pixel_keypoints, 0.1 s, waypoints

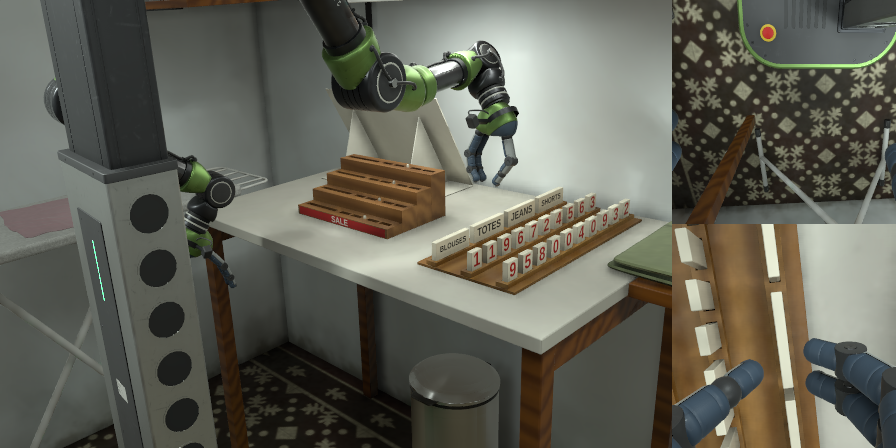R 319 -100 1421, -10 96 25, -65 -25 72, 26, tips 0 -22 146, 12 21 147, -12 21 147. L -309 150 1544, 9 94 34, -85 25 -47, 126, tips 0 75 145, 12 -74 147, -12 -74 147. Base. Camera 1398, -7 -94 -33

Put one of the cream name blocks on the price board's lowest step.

R660374508661462507641454510t500500500i500500500m500500500 L356524501334611501394583501 B500500500
